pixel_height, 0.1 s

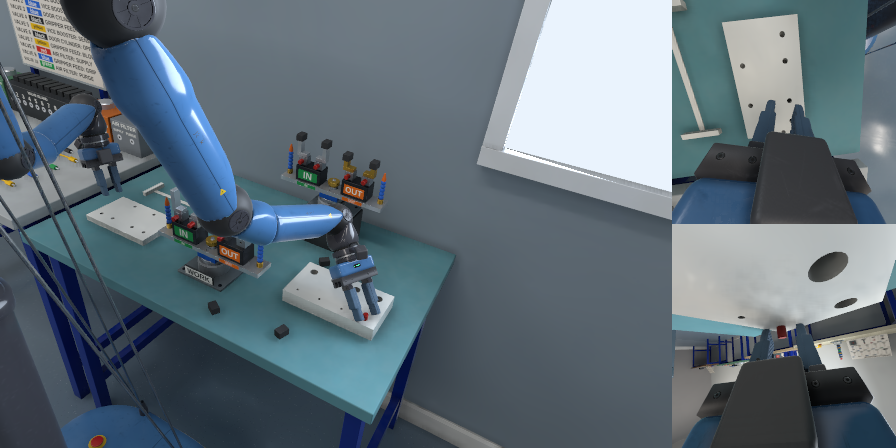R 141 724 754, 38 70 -60, 85 0 53, 34. L -564 675 1117, 24 94 -24, -70 0 -71, 25. Base. Camera 779, 5 55 84, 100 -10 0

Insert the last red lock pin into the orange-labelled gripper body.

R365311055500500500466 L110188103 B500500500
